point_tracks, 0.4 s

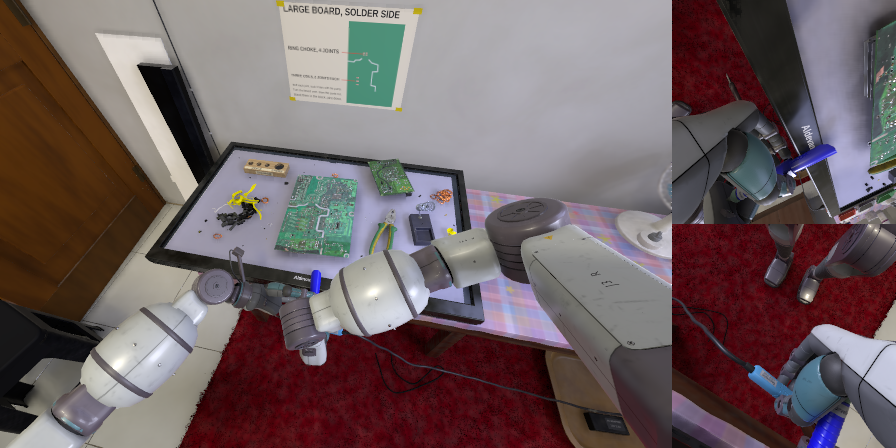R -41 303 769, 8 -7 99, -10 99 8, 13, tips 19 42 153, 28 74 154, 6 75 154. L -71 206 736, 100 1 0, 1 -61 -80, 23, tips 20 -37 153, 30 -82 155, 6 -78 155. Base. Head 0 52. Camera 1315, 0 -62 -78
0: (313.9, 350.8, 0.650)
1: (321.2, 322.6, 0.768)
2: (320.1, 333.5, 0.771)
3: (0.019, 0.042, 0.153)
4: (0.028, 0.074, 0.154)
5: (0.006, 0.075, 0.154)
10: (265.6, 297.0, 0.736)
11: (308.6, 294.5, 0.719)
12: (309.7, 300.4, 0.753)
13: (0.020, -0.037, 0.153)
14: (0.030, -0.082, 0.155)
15: (0.006, -0.078, 0.155)
base: (0.000, 0.000, 0.000)
head: (-0.001, 0.902)

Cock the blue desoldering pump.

0: (314.3, 345.3, 0.657)
1: (321.8, 322.2, 0.776)
2: (321.0, 328.9, 0.776)
3: (0.024, 0.072, 0.141)
4: (0.029, 0.056, 0.146)
5: (0.006, 0.065, 0.150)
10: (266.2, 297.0, 0.737)
11: (308.8, 294.4, 0.717)
12: (310.2, 301.1, 0.755)
13: (0.020, -0.034, 0.153)
14: (0.030, -0.084, 0.154)
15: (0.006, -0.081, 0.154)
